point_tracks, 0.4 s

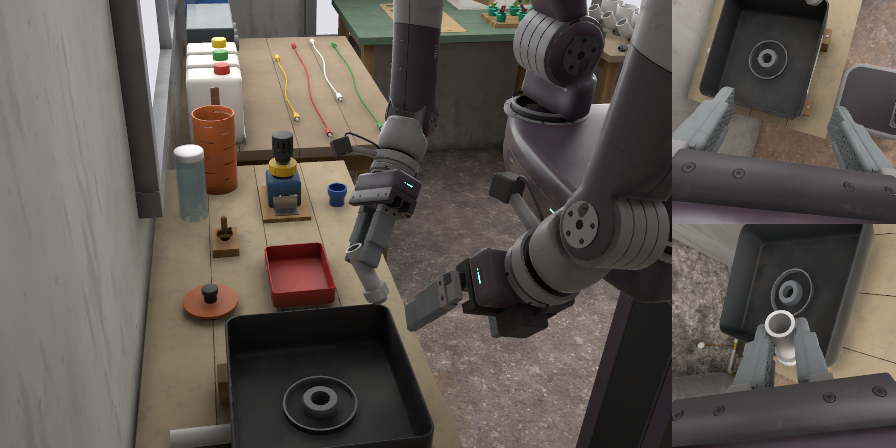R 38 46 977, -33 91 -24, -55 2 84, 24. L 129 99 738, -41 43 80, 91 13 40, 94. Base. Camera 729, 2 -86 -51
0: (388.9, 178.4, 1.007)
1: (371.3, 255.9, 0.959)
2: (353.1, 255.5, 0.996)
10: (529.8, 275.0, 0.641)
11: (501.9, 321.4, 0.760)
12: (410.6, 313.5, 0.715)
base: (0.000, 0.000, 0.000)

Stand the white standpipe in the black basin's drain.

0: (381.3, 205.8, 0.987)
1: (364.4, 286.4, 0.941)
2: (341.9, 281.5, 0.960)
10: (530.2, 274.9, 0.641)
11: (502.0, 321.3, 0.760)
12: (410.8, 313.3, 0.715)
